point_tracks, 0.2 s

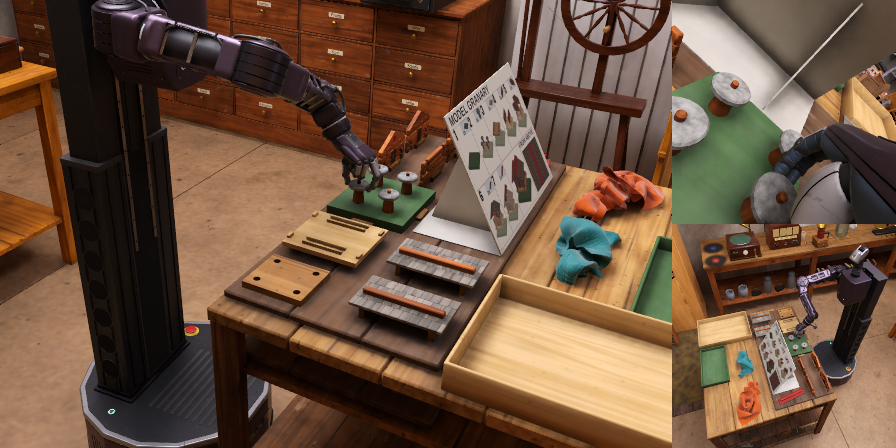R 51 -88 1572, -3 87 49, 88 25 -40, 40, tips 12 12 105, 20 64 105, 6 64 105, -9 36 47, -18 35 43. Base. Camera 778, 3 -87 -49
0: (361.2, 130.0, 1.514)
1: (346.4, 178.9, 1.584)
2: (371.2, 185.2, 1.560)
3: (0.012, 0.012, 0.105)
4: (0.020, 0.064, 0.105)
5: (0.006, 0.064, 0.105)
6: (-0.009, 0.036, 0.047)
7: (-0.018, 0.035, 0.043)
base: (0.000, 0.000, 0.000)

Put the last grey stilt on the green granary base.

0: (361.1, 132.5, 1.516)
1: (349.4, 181.9, 1.584)
2: (367.8, 186.7, 1.566)
3: (0.013, 0.025, 0.103)
4: (0.020, 0.059, 0.105)
5: (0.005, 0.058, 0.103)
6: (-0.009, 0.035, 0.047)
